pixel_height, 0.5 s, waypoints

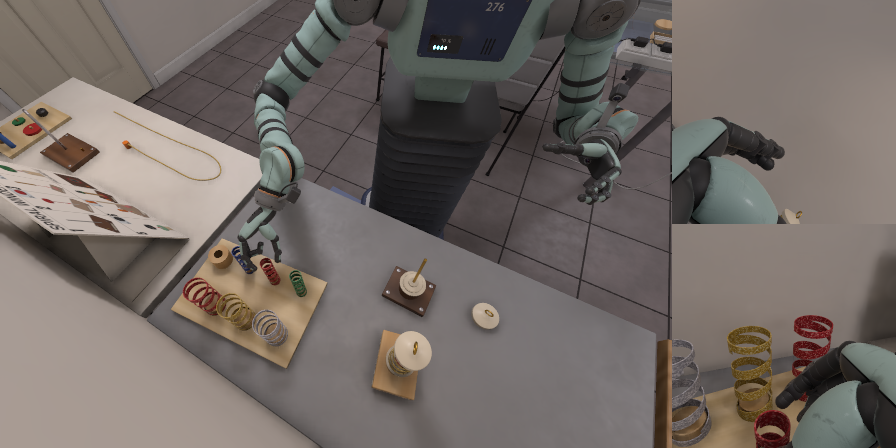R -164 568 255, 25 73 -64, -93 0 -36, 23, tips 13 14 105, 13 64 105, 5 36 63. L 355 371 319, -96 -14 -24, -24 1 97, 81, tips 13 10 103, 18 -89 104, 3 -89 105. Camera 681, -3 85 52, 100 3 0

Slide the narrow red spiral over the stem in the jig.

R264260113500500500494t500505500i500495500m500501500 L568168310500500500500
